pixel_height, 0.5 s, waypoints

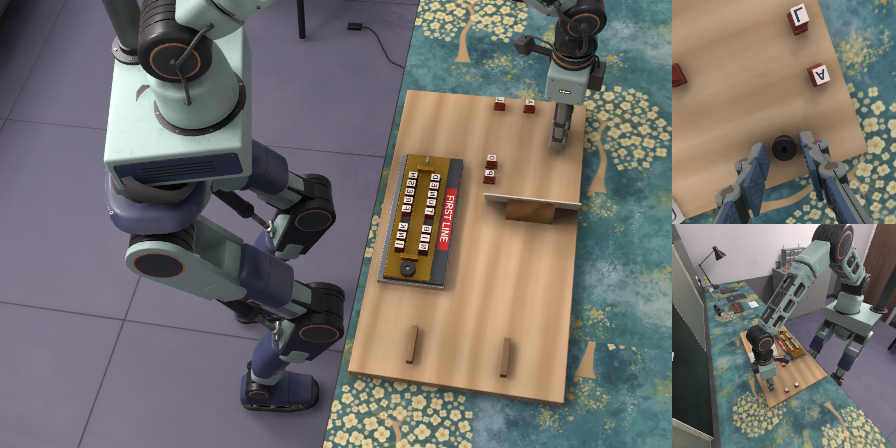R 249 1224 949, 0 100 0, 32 0 95, 35. Camera 1270, -9 84 54, 99 11 0

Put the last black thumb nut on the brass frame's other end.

R560129044500501500481
